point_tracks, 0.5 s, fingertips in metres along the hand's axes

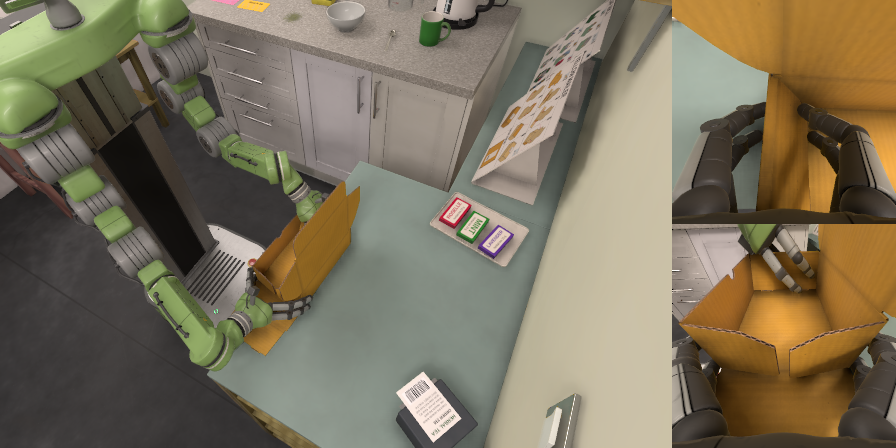R -143 164 1067, 50 -43 75, 85 40 -34, 126, tips 18 -87 137, 18 89 136, -18 85 139, -18 -85 139. L 1 31 1146, 61 71 36, -52 70 -49, 28, tips 18 22 146, 18 -22 146, -18 -33 146, -18 37 146. Base. Camera 976, -4 -59 -81
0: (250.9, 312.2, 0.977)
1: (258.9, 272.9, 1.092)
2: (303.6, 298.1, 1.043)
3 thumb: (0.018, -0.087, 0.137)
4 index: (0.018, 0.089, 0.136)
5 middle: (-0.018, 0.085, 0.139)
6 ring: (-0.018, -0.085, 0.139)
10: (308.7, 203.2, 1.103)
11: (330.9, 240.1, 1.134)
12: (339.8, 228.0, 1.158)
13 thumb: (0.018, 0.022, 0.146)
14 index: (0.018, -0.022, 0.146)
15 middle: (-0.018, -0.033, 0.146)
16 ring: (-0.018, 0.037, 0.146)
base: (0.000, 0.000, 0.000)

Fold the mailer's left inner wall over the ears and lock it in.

0: (251.4, 312.2, 0.977)
1: (259.1, 272.8, 1.092)
2: (303.9, 297.9, 1.044)
3 thumb: (0.019, -0.087, 0.137)
4 index: (0.018, 0.087, 0.137)
5 middle: (-0.018, 0.079, 0.143)
6 ring: (-0.018, -0.081, 0.141)
10: (309.6, 202.9, 1.106)
11: (335.1, 235.2, 1.146)
12: (338.7, 230.0, 1.155)
13 thumb: (0.019, -0.014, 0.129)
14 index: (0.018, 0.027, 0.116)
15 middle: (-0.018, 0.014, 0.126)
16 ring: (-0.018, -0.010, 0.129)
